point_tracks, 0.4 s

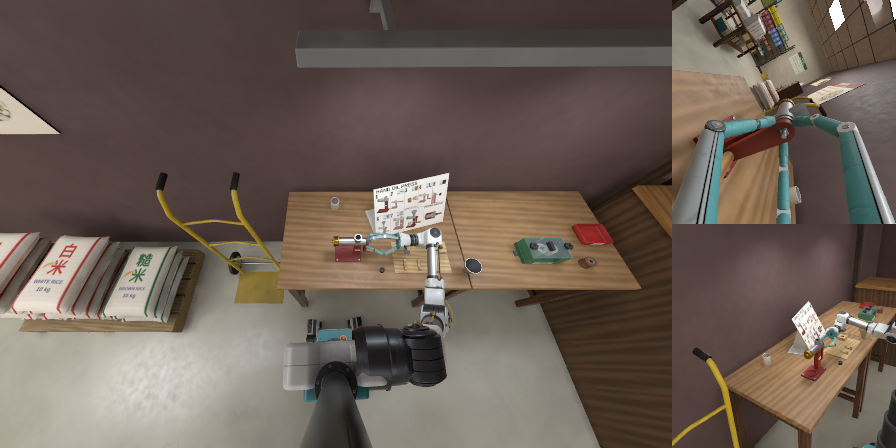R 155 88 1093, -100 4 1, -4 -100 -8, 34, tips 0 -22 199, 17 11 199, -25 13 199. Base. Camera 1165, 0 -48 -87
0: (391.3, 240.1, 1.092)
1: (366.9, 246.6, 1.096)
2: (366.5, 235.5, 1.091)
3: (0.000, -0.022, 0.199)
4: (0.017, 0.011, 0.199)
5: (-0.025, 0.013, 0.199)
base: (0.000, 0.000, 0.000)

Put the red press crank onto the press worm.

0: (391.3, 240.1, 1.092)
1: (366.9, 248.7, 1.097)
2: (366.5, 233.3, 1.091)
3: (0.000, -0.033, 0.199)
4: (0.028, 0.017, 0.199)
5: (-0.033, 0.018, 0.199)
